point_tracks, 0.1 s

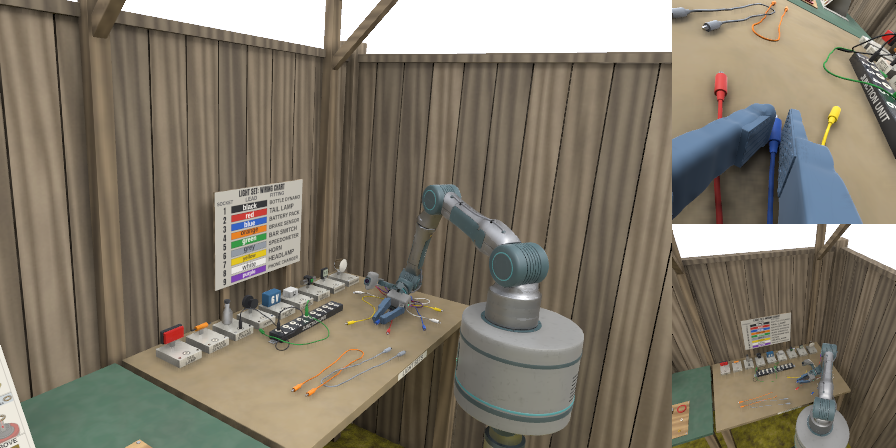R 149 342 1854, -58 51 -64, -81 -28 51, 10. Base. Camera 1619, 5 -97 -23
0: (393.0, 297.7, 1.931)
1: (379.7, 319.2, 1.847)
2: (372.7, 316.1, 1.862)
base: (0.000, 0.000, 0.000)

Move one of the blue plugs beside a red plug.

0: (393.0, 297.6, 1.931)
1: (381.0, 319.6, 1.844)
2: (371.5, 315.4, 1.865)
